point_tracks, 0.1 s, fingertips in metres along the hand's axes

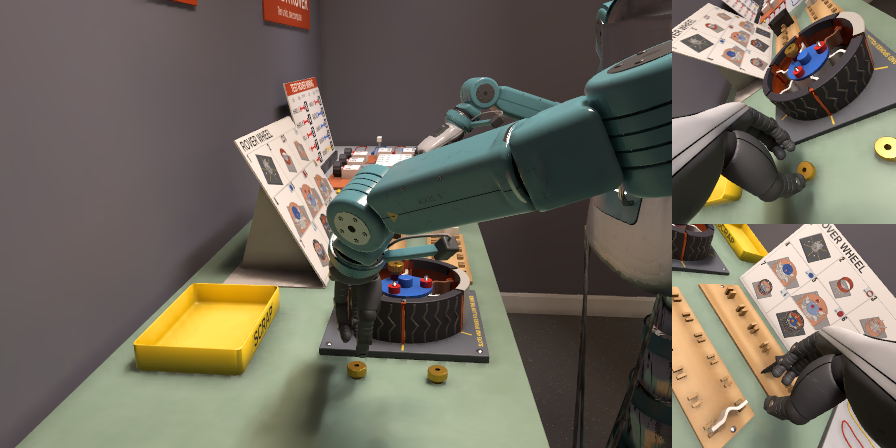R 212 -79 1273, 2 96 27, -98 8 -20, 24, tips 15 27 124, 24 66 125, 6 66 125. L 27 144 743, 2 96 26, 25 25 -94, 29, tips 15 -25 124, 24 -69 126, 6 -69 126. Base. Camera 387, -2 -96 -27
0: (434.0, 130.8, 1.240)
1: (442.4, 185.7, 1.277)
2: (423.2, 187.1, 1.268)
3 thumb: (0.015, 0.027, 0.124)
4 index: (0.024, 0.066, 0.125)
5 middle: (0.006, 0.066, 0.125)
10: (354.9, 246.5, 0.711)
11: (361.9, 345.7, 0.720)
12: (350.9, 328.8, 0.766)
13 thumb: (0.015, -0.025, 0.124)
14 index: (0.024, -0.069, 0.126)
15 middle: (0.006, -0.069, 0.126)
base: (0.000, 0.000, 0.000)

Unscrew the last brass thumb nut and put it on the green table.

0: (434.0, 130.8, 1.240)
1: (442.3, 185.7, 1.277)
2: (423.1, 187.1, 1.269)
10: (356.6, 208.2, 0.708)
11: (355.8, 308.6, 0.717)
12: (360.6, 292.9, 0.764)
